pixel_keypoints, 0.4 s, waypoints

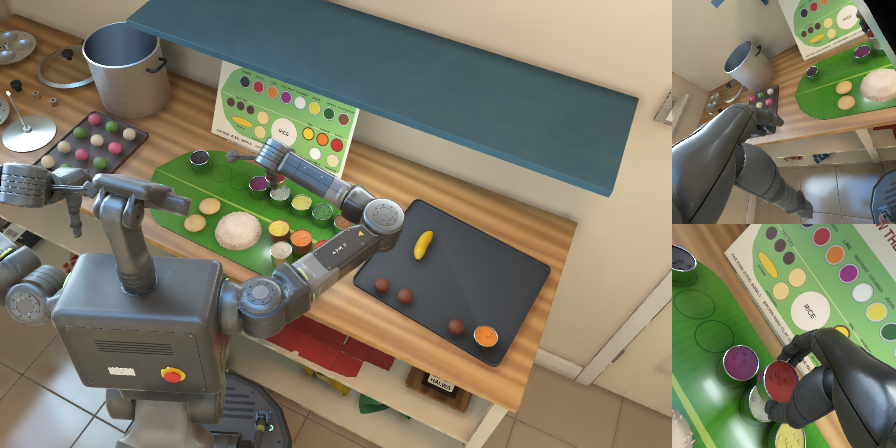R -164 -129 1617, -2 59 81, 1 -81 59, 48, tips 15 15 124, 23 78 125, 6 78 125, -10 42 56, -22 42 51. L -517 -31 1235, -3 60 80, -5 80 -60, 96, tips 15 12 123, 21 -106 124, 4 -106 125, -13 -107 122, -28 -104 102. Base. Camera 1307, 3 -60 -80

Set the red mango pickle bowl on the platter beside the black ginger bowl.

R387360530391416532393395526t500513498i499494500m500493499r499500500l501499501 L231418500 B500500500
